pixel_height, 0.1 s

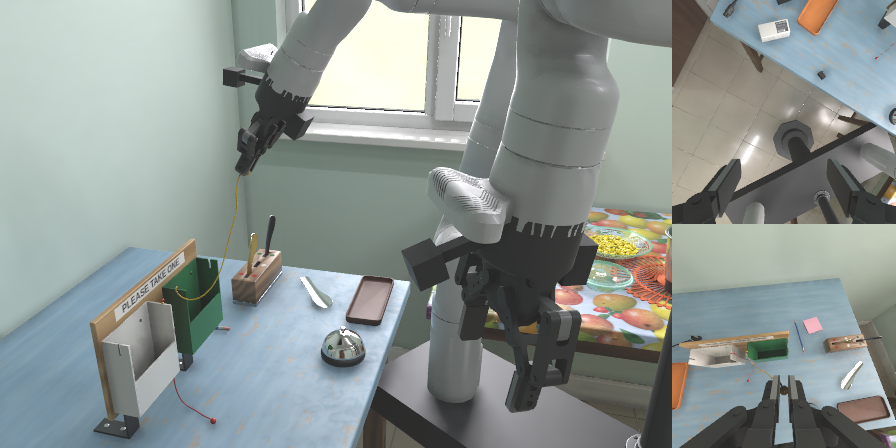R -139 283 927, -49 85 21, 39 0 92, 9. L 132 313 436, -10 99 6, -24 -8 97, 85. Camera 686, 0 39 92, 100 1 0

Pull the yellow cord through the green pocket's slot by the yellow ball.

R243148405500500501496 L494359374
